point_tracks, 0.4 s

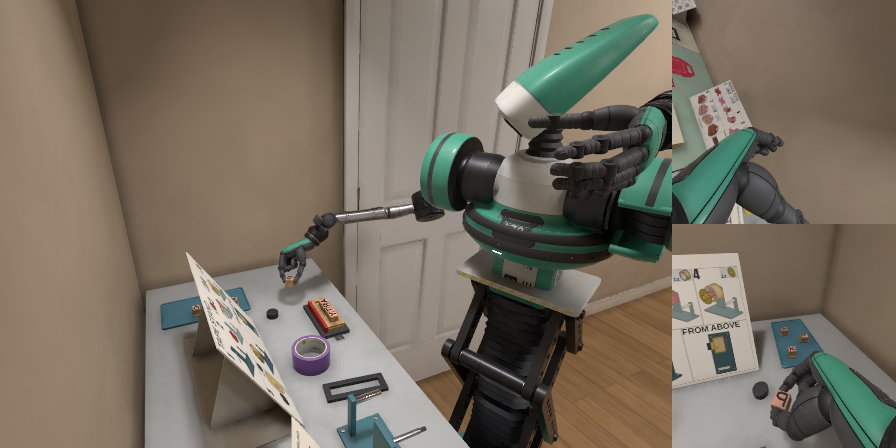R -143 170 1245, -6 96 -26, -99 -4 9, 10, tips 15 29 124, 15 63 125, 7 45 62, -11 42 56, -22 42 51. L 247 -98 460, -98 1 22, 18 -54 83, 96, tips 15 12 123, 21 -106 124, 4 -106 125, -13 -107 122, -28 -104 102. Base. Camera 718, -1 -93 -38
0: (292.5, 240.2, 1.277)
1: (293.8, 278.1, 1.244)
2: (284.3, 277.6, 1.247)
3: (0.015, 0.029, 0.124)
4: (0.015, 0.063, 0.125)
5: (0.007, 0.045, 0.062)
6: (-0.011, 0.042, 0.056)
7: (-0.022, 0.042, 0.051)
10: (671.1, 131.0, 0.434)
11: (537.8, 121.2, 0.508)
12: (565.1, 157.9, 0.412)
13: (0.015, 0.012, 0.123)
14: (0.021, -0.106, 0.124)
15: (0.004, -0.106, 0.125)
16: (-0.013, -0.107, 0.122)
17: (-0.028, -0.104, 0.102)
base: (0.000, 0.000, 0.000)

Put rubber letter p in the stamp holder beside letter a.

0: (299.4, 245.3, 1.266)
1: (309.6, 282.2, 1.240)
2: (303.3, 283.3, 1.234)
3: (0.017, 0.045, 0.119)
4: (0.018, 0.046, 0.120)
6: (-0.010, 0.042, 0.056)
7: (-0.021, 0.041, 0.051)
10: (671.0, 131.0, 0.434)
11: (537.7, 121.1, 0.508)
12: (565.0, 157.9, 0.412)
